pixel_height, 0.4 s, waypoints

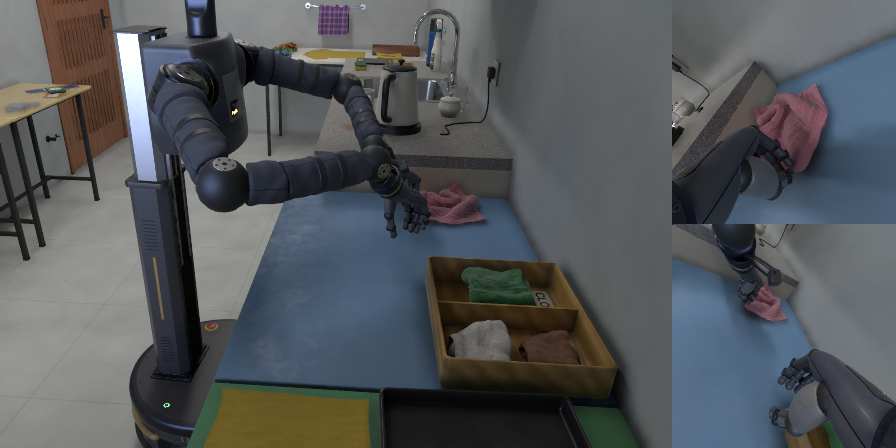R 159 548 1121, 5 100 5, 74 -7 67, 32, tips 15 23 124, 21 70 126, 4 70 125, -12 71 122, -27 73 110. L 219 629 1442, 6 100 5, -84 8 -54, 0, tips 17 -42 123, 22 -58 126, 4 -54 124, -13 -51 121, -28 -53 110. Base. Camera 670, 1 43 90, 100 -2 0

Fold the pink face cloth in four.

R400228122500495500499t500500500i500499500m500500500r500500500l500500500 L393206043499519500500t500485494i499513495m500504498r500500500l500500500 B500500500
